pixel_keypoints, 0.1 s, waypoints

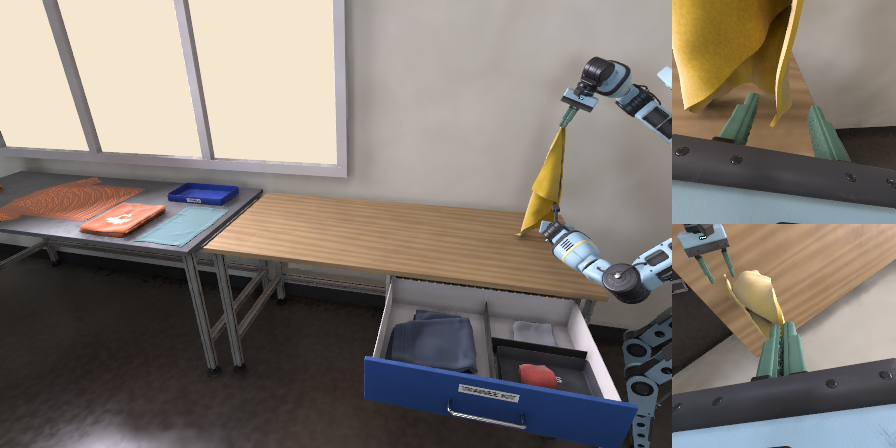R 873 -383 1480, -26 78 58, -81 -50 31, 3. L 907 11 1588, 49 -10 87, 86 20 -47, 55. Base. Camera 1031, -3 -90 -44

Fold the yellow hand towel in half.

R744305500727351501724349498 L719506508729504508709499507 B500500500
